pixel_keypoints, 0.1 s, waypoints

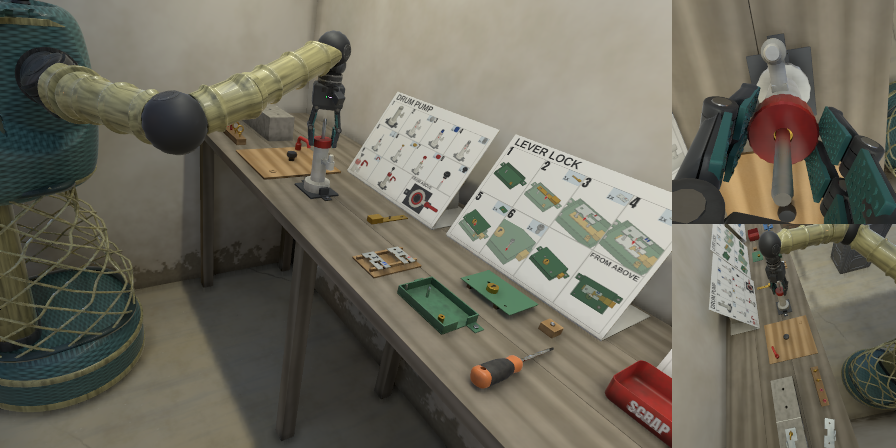R -37 -236 1199, -13 89 45, -99 -8 -15, 50. Camera 1348, 13 -88 -45

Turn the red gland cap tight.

R491305502496374497474369506
